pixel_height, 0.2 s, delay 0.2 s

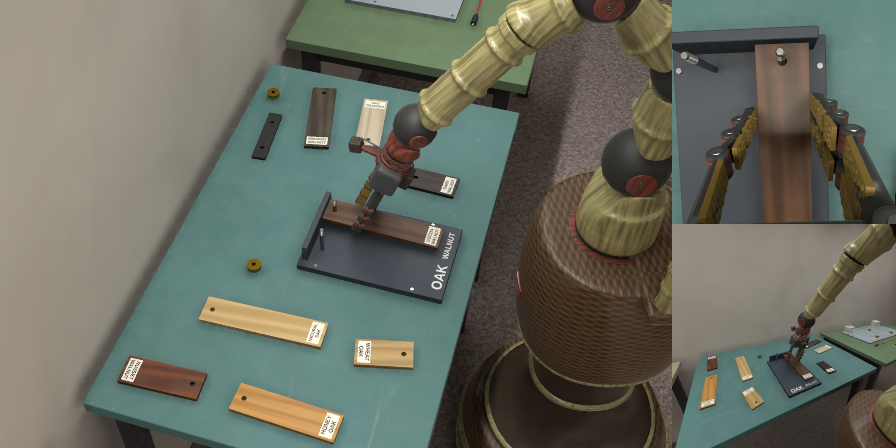R 43 1429 1265, -33 94 8, 29 2 96, 56. Base. Camera 1487, -1 76 65, 100 1 0

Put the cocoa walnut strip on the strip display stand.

R363217042501500498514
